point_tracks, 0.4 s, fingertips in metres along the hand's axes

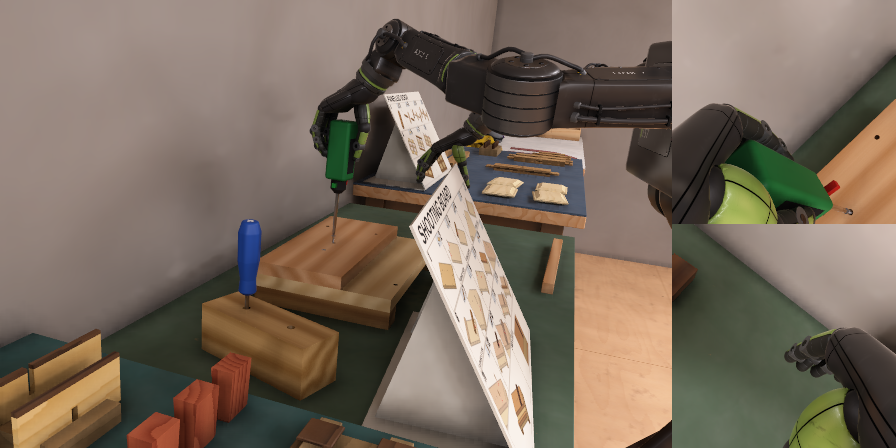R 264 -107 1481, -7 96 27, -92 -17 37, 96, tips 15 -12 123, 21 106 124, 4 106 125, -12 107 121, -29 104 102. L 11 -133 1106, -7 96 26, 84 20 -50, 35, tips 18 -20 124, 20 -71 125, 4 -70 125, -10 -69 121, -28 -67 109. Base. Camera 408, 7 -96 -26
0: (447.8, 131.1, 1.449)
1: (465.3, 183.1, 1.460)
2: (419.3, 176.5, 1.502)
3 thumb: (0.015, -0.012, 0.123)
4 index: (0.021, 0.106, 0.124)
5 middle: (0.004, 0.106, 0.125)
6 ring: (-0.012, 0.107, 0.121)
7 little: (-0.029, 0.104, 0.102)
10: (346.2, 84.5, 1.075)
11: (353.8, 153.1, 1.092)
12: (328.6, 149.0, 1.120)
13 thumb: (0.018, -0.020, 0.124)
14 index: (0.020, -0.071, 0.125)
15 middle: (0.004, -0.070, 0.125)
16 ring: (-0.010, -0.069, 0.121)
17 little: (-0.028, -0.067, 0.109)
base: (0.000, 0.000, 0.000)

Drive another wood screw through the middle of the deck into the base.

0: (447.3, 131.2, 1.449)
1: (465.0, 183.2, 1.460)
2: (418.9, 176.6, 1.502)
7 little: (-0.028, 0.104, 0.103)
10: (344.5, 93.9, 1.078)
11: (349.6, 161.5, 1.097)
12: (331.4, 158.9, 1.117)
13 thumb: (0.022, -0.070, 0.100)
14 index: (0.021, -0.044, 0.115)
15 middle: (0.005, -0.055, 0.120)
16 ring: (-0.012, -0.064, 0.120)
17 little: (-0.027, -0.067, 0.109)
